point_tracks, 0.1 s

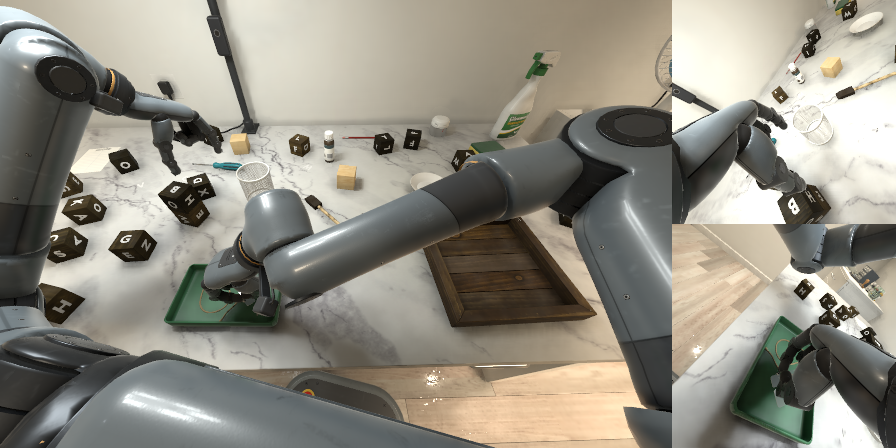R -173 135 417, 1 65 76, -100 -4 5, 0, tips 17 39 107, 24 50 109, 6 44 65, -13 42 58. L -294 -142 468, -1 65 76, -49 66 -57, 54, tips 17 1 123, 28 -94 125, 6 -44 75, -13 -40 67. Base. Head 13 50. Camera 440, 0 -65 -76
0: (215.4, 261.9, 0.327)
1: (247.4, 295.7, 0.417)
2: (236.9, 295.2, 0.418)
3: (0.017, 0.039, 0.107)
4: (0.024, 0.050, 0.109)
5: (0.006, 0.044, 0.065)
6: (-0.013, 0.042, 0.058)
10: (160.9, 92.3, 0.377)
11: (178.6, 164.0, 0.447)
12: (208.7, 146.8, 0.489)
13: (0.017, 0.001, 0.123)
14: (0.028, -0.094, 0.125)
15: (0.006, -0.044, 0.075)
16: (-0.013, -0.040, 0.067)
base: (0.000, 0.000, 0.000)
head: (0.219, 0.866)

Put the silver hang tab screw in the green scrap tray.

0: (220.0, 267.7, 0.340)
1: (250.0, 299.4, 0.430)
2: (239.7, 298.8, 0.431)
3: (0.018, 0.042, 0.106)
4: (0.024, 0.046, 0.107)
10: (161.0, 92.2, 0.377)
11: (178.8, 163.9, 0.448)
12: (208.7, 146.9, 0.489)
14: (0.028, -0.093, 0.125)
15: (0.006, -0.044, 0.074)
16: (-0.013, -0.040, 0.066)
